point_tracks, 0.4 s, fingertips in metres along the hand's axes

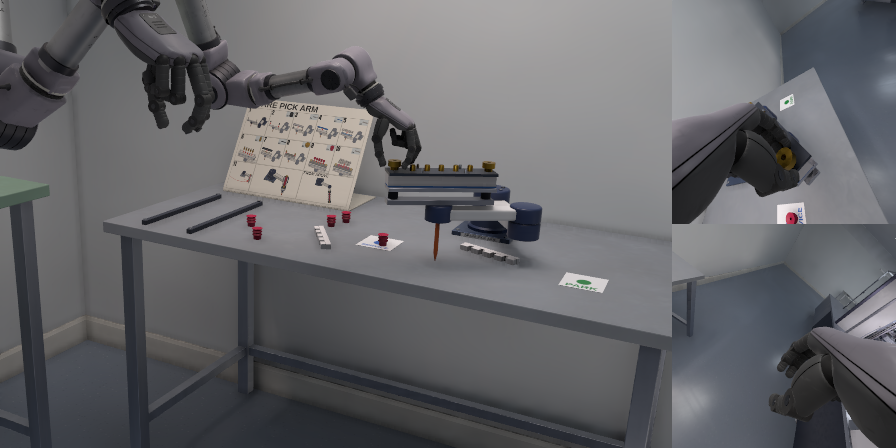R -204 -134 987, -3 96 28, 89 15 -44, 32, tips 15 23 124, 23 71 125, 5 71 125, -11 40 66, -27 37 59. L 125 -135 1650, -4 96 27, -99 -8 14, 32, tips 15 -24 124, 23 -71 126, 5 -71 125, -11 -40 65, -27 -37 59. Base. Camera 564, 3 -96 -28
0: (173.7, 22.8, 0.953)
1: (160.6, 117.1, 0.998)
2: (193.0, 120.9, 0.975)
3 thumb: (0.015, 0.023, 0.124)
4 index: (0.023, 0.071, 0.125)
5 middle: (0.005, 0.071, 0.125)
6 ring: (-0.011, 0.040, 0.066)
7 little: (-0.027, 0.037, 0.059)
10: (396.5, 104.6, 1.618)
11: (380.9, 159.6, 1.654)
12: (405.0, 161.3, 1.647)
13 thumb: (0.015, -0.024, 0.124)
14 index: (0.023, -0.071, 0.126)
15 middle: (0.005, -0.071, 0.125)
16 ring: (-0.011, -0.040, 0.065)
17 little: (-0.027, -0.037, 0.059)
base: (0.000, 0.000, 0.000)

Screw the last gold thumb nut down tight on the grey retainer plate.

0: (173.8, 22.9, 0.953)
1: (160.8, 117.1, 0.998)
2: (193.2, 121.0, 0.975)
4 index: (0.023, 0.070, 0.125)
6 ring: (-0.012, 0.040, 0.065)
7 little: (-0.027, 0.038, 0.059)
10: (397.6, 104.9, 1.617)
11: (385.1, 161.7, 1.636)
12: (403.1, 159.5, 1.666)
14 index: (0.022, -0.069, 0.125)
15 middle: (0.005, -0.070, 0.125)
17 little: (-0.027, -0.038, 0.059)
